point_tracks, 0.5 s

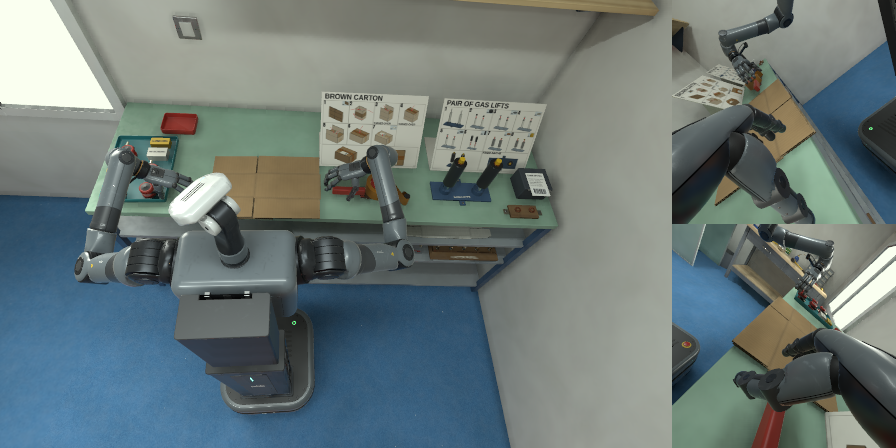R 23 -139 1402, -25 47 85, -97 -10 -23, 65, tips 66 25 115, 29 106 123, 6 107 125, -18 107 121. L -578 -104 1331, 10 50 86, -100 6 8, 96, tips 17 13 122, 29 -106 123, 6 -107 125, -18 -107 121. Base. Camera 2044, 8 -50 -86
0: (349.9, 168.1, 1.301)
1: (351.6, 188.2, 1.412)
2: (330.2, 185.5, 1.392)
3: (0.066, 0.025, 0.115)
4: (0.029, 0.106, 0.123)
5: (0.006, 0.107, 0.125)
6: (-0.018, 0.107, 0.121)
10: (159.7, 174.5, 1.228)
11: (161.2, 195.6, 1.336)
12: (191.8, 193.5, 1.327)
13: (0.017, 0.013, 0.122)
14: (0.029, -0.106, 0.123)
15: (0.006, -0.107, 0.125)
16: (-0.018, -0.107, 0.121)
base: (0.000, 0.000, 0.000)

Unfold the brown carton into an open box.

0: (349.9, 168.1, 1.301)
1: (351.1, 188.1, 1.412)
2: (330.8, 185.5, 1.393)
3: (0.088, 0.030, 0.100)
4: (0.029, 0.106, 0.124)
10: (159.6, 174.5, 1.228)
11: (162.7, 195.5, 1.335)
12: (190.2, 193.6, 1.327)
13: (0.037, -0.012, 0.125)
